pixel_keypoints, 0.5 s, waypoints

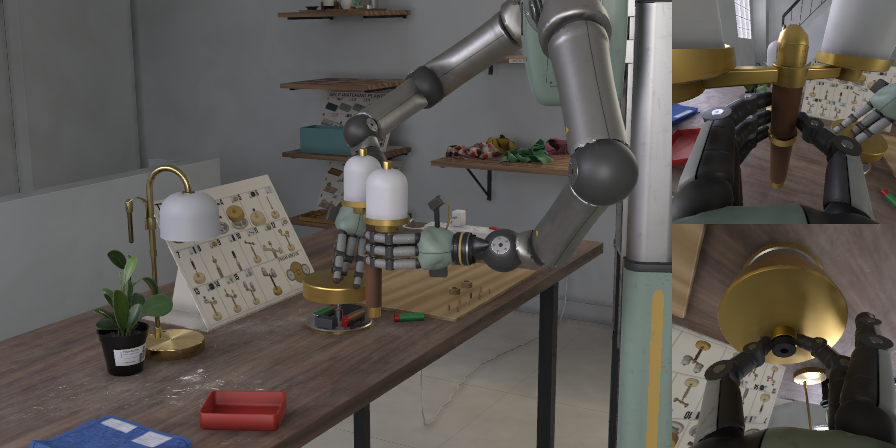R 6 99 2102, -28 95 15, 19 21 -96, 24, tips 0 -22 144, 23 84 143, 0 20 146, -23 89 140. L 74 38 1812, -95 -4 32, 32 -21 92, 22, tips 0 20 144, 23 -19 146, 0 -20 146, -23 -22 146. Base. Camera 653, -2 -98 -21

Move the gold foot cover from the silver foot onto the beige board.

R517474498500551495503557501t500525489i500494502m500464481r500501499 L603533500541526496537531504t500472487i500517493m500518493r500518493 B500500500
